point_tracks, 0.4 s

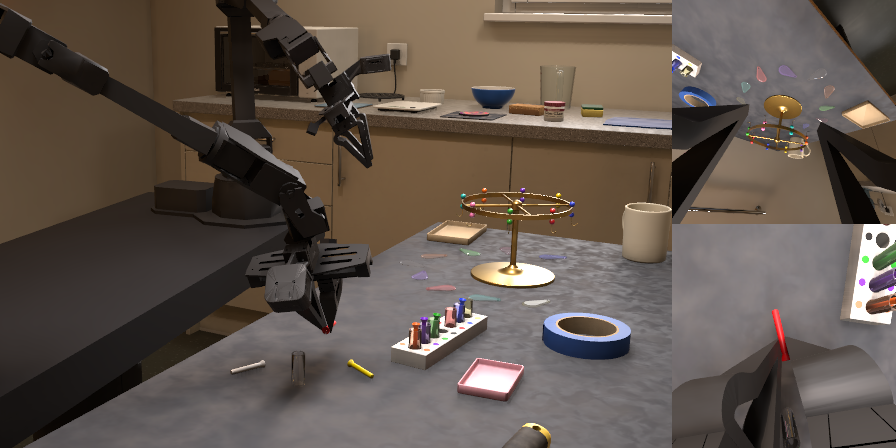R -12 127 1127, 22 85 48, 96 -11 -25, 5. L 53 -110 1452, 53 83 16, 7 -23 97, 66. Camera 433, 1 -97 -23
0: (302.6, 244.6, 1.069)
1: (316.1, 324.7, 1.130)
2: (335.0, 323.1, 1.124)
10: (328.1, 92.1, 1.432)
11: (368.2, 151.0, 1.494)
12: (366.6, 159.5, 1.411)

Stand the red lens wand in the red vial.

0: (330.7, 209.6, 1.111)
1: (364.9, 294.6, 1.141)
2: (378.0, 286.6, 1.145)
10: (328.0, 92.1, 1.432)
11: (368.1, 151.0, 1.494)
12: (366.5, 159.4, 1.410)
